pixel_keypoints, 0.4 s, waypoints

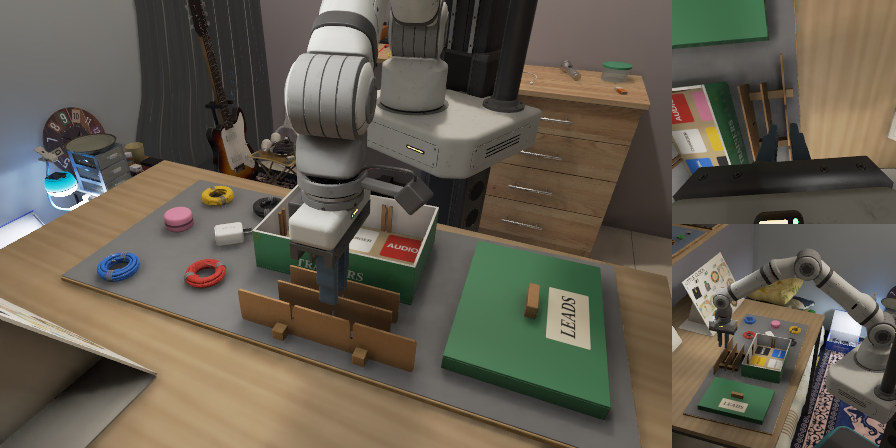R -3 73 533, 1 84 54, -39 50 -77, 16. Camera 456, -1 -84 -54

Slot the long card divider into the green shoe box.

R498527551
